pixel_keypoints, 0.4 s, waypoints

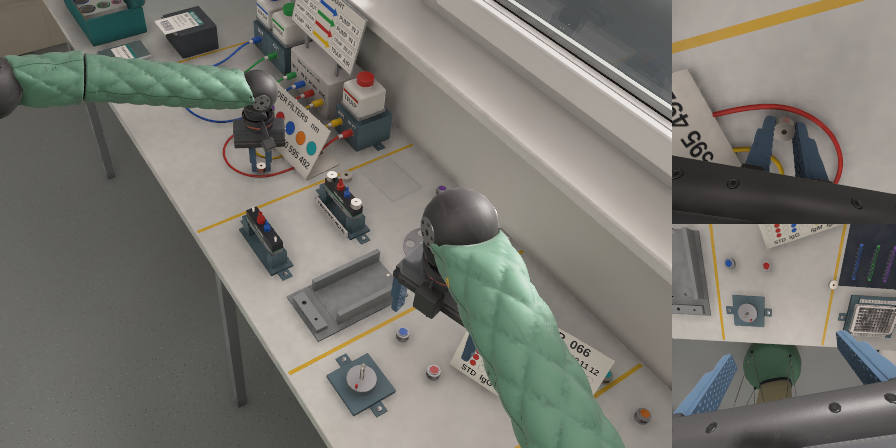R 135 142 931, -4 67 74, 75 51 -42, 110. L -172 -135 1538, -4 67 74, -99 5 -10, 21. Camera 1072, 4 -67 -74

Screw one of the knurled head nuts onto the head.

R609571499559612499634691499 L419295440417364444427363443
